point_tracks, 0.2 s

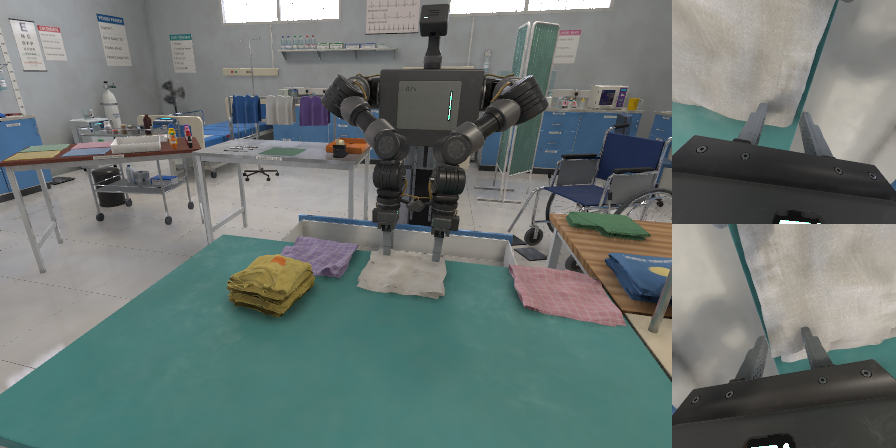R 151 67 1081, 3 95 31, -27 30 -91, 48. L 281 82 1049, -5 94 34, 27 -32 91, 46. Base. Camera 1277, 0 -93 -37
0: (388.0, 206.2, 1.044)
1: (389.1, 242.2, 1.112)
2: (385.7, 250.7, 1.050)
10: (441.8, 211.6, 1.008)
11: (435.7, 247.9, 1.079)
12: (435.1, 257.0, 1.019)
base: (0.000, 0.000, 0.000)

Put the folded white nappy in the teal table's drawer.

0: (388.0, 208.4, 1.046)
1: (388.8, 244.2, 1.114)
2: (385.4, 252.8, 1.052)
10: (441.6, 213.7, 1.011)
11: (435.8, 249.9, 1.081)
12: (435.2, 259.0, 1.021)
